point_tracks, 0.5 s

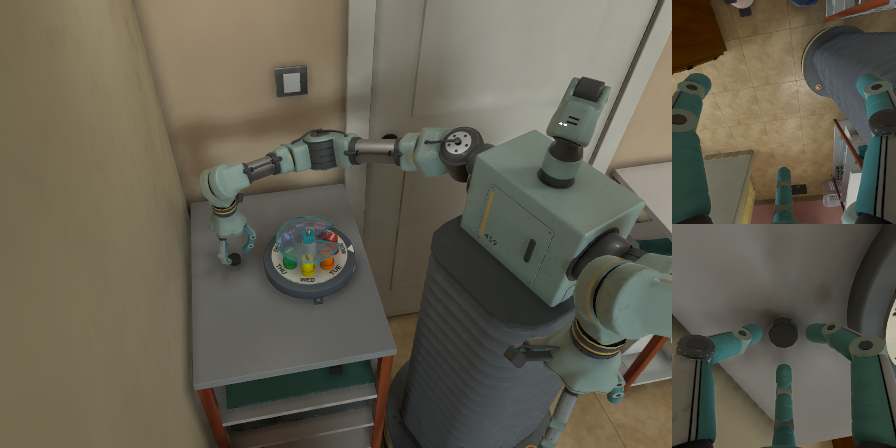R -276 71 1429, 0 71 70, 73 48 -48, 50, tips 0 -33 146, 28 16 146, -29 16 146. L 316 247 759, 0 71 71, -53 -60 60, 142, tips 0 82 147, 71 -41 147, -71 -41 147. Base. Camera 1930, 0 -71 -71
0: (225.7, 217.4, 1.344)
1: (223.7, 243.0, 1.445)
2: (240.4, 256.1, 1.412)
3: (0.000, -0.033, 0.146)
4: (0.028, 0.016, 0.146)
5: (-0.029, 0.016, 0.146)
10: (584.8, 351.2, 0.674)
11: (514.8, 353.9, 0.807)
12: (604.1, 444.7, 0.711)
13: (0.000, 0.082, 0.147)
14: (0.071, -0.041, 0.147)
15: (-0.071, -0.041, 0.147)
base: (0.000, 0.000, 0.000)

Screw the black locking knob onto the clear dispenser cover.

0: (227.2, 225.9, 1.365)
1: (227.6, 252.3, 1.462)
2: (239.1, 261.2, 1.439)
3: (0.000, -0.025, 0.145)
4: (0.019, 0.011, 0.144)
5: (-0.019, 0.011, 0.144)
10: (584.7, 350.8, 0.674)
11: (514.9, 353.7, 0.808)
12: (604.2, 444.4, 0.711)
